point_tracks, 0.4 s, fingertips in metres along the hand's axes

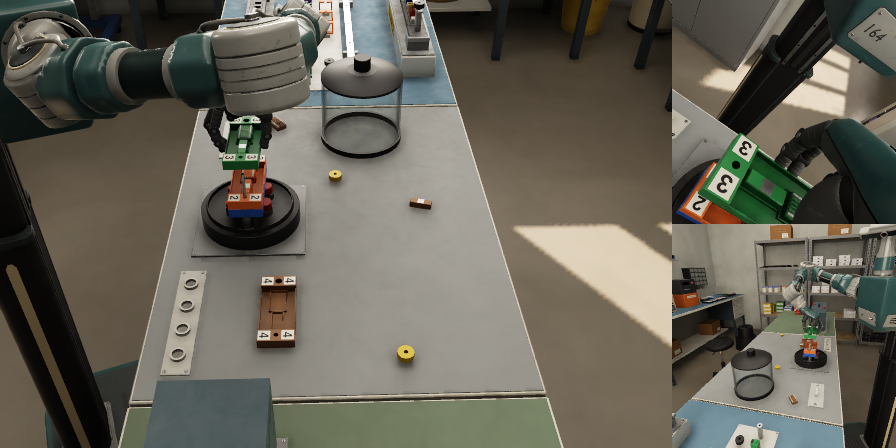R -158 -139 1175, 1 76 65, -100 2 -2, 52, tips 16 12 124, 24 79 125, 7 79 125, -10 43 56, -22 42 51. Base. Camera 832, 0 -76 -65
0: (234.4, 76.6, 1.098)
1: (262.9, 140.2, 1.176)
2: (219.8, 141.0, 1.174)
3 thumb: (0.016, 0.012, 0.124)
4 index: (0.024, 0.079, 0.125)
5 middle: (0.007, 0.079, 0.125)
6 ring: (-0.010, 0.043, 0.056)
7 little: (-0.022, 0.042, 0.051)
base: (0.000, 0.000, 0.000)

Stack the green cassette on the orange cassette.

0: (234.7, 84.6, 1.107)
1: (258.9, 146.6, 1.186)
2: (225.0, 147.6, 1.185)
3 thumb: (0.017, 0.035, 0.120)
4 index: (0.023, 0.067, 0.124)
5 middle: (0.006, 0.068, 0.123)
